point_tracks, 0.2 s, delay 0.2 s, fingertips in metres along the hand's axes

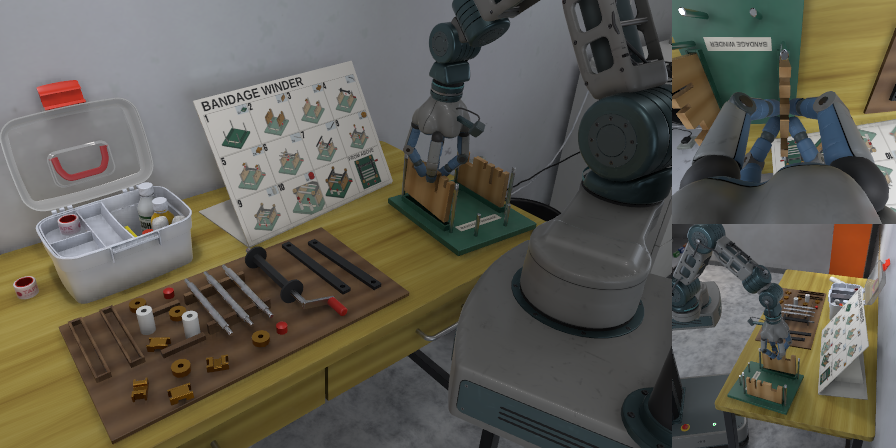R 196 -108 1141, -6 82 57, -96 -20 19, 15, tips 0 -16 156, 18 0 157, 0 18 157, -17 0 157. Base. Camera 624, 0 -85 -52
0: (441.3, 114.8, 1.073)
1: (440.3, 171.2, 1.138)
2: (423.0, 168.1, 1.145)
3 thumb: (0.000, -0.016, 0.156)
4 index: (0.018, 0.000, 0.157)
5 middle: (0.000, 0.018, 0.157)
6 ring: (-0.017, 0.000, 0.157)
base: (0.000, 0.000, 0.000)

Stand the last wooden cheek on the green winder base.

0: (441.8, 117.0, 1.074)
1: (437.2, 172.6, 1.141)
2: (427.1, 170.8, 1.145)
3 thumb: (0.000, 0.001, 0.147)
4 index: (-0.009, 0.000, 0.140)
5 middle: (0.000, -0.011, 0.138)
6 ring: (0.011, 0.000, 0.140)
